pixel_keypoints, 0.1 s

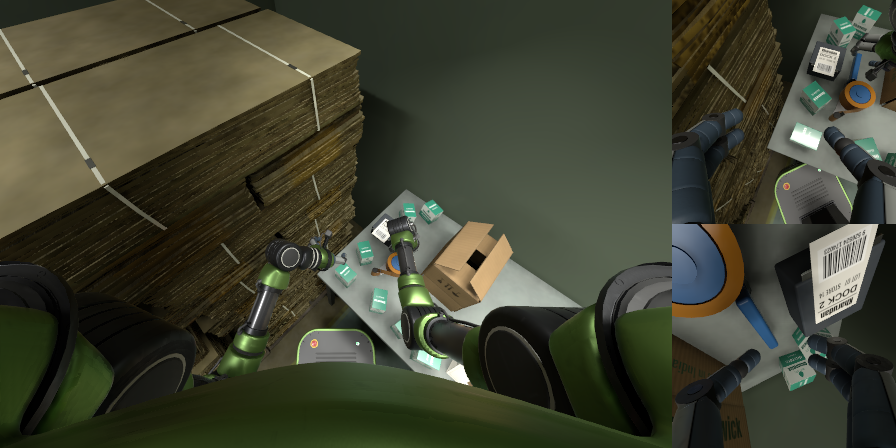R 319 63 1012, 23 -4 97, -54 -84 9, 49, tips 0 -34 146, 12 33 147, -12 33 147. L -19 86 775, 23 -10 97, 88 44 -16, 85, tips 0 51 146, 12 -50 147, -12 -50 147. Base. Head 0 60. Camera 1041, 0 -50 -87

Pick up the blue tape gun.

R575528541577533536566518540t500500500i500500500m500500500 L483548500508547499479524501t500500500i500499500m500500500 B500500500
